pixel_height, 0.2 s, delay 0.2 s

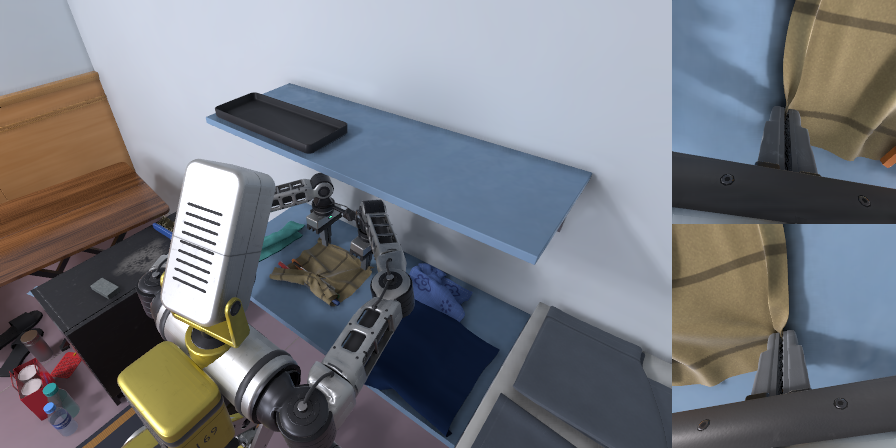R 66 853 864, -7 100 6, 65 0 76, 2. L -53 854 974, 3 100 -2, -65 0 -76, 2. Base. Camera 873, -2 63 78, 100 3 0

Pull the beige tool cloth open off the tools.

R365264017500500500498 L326240017500500500503 B500500500
